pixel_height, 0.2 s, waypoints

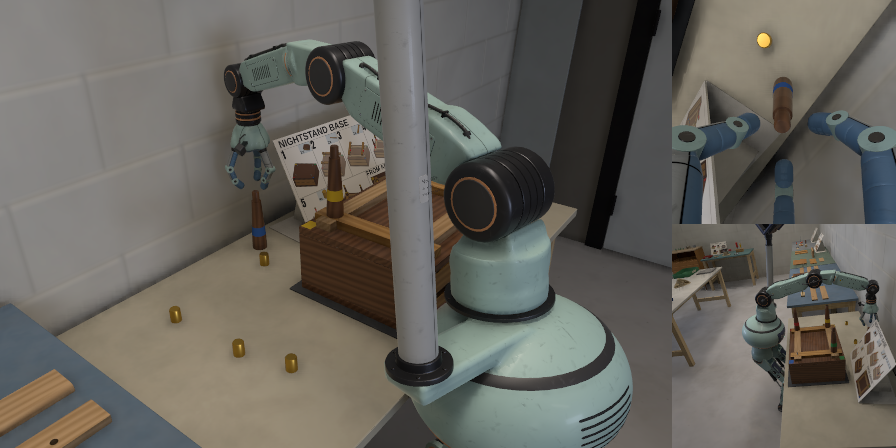R -210 568 1306, 0 100 0, -81 0 59, 49, tips 0 -32 146, 28 16 147, -28 16 146. Base. Camera 752, -1 47 88, 100 1 0

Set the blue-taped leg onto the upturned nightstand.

R254193150500500500499t500501500i500500500m500500500
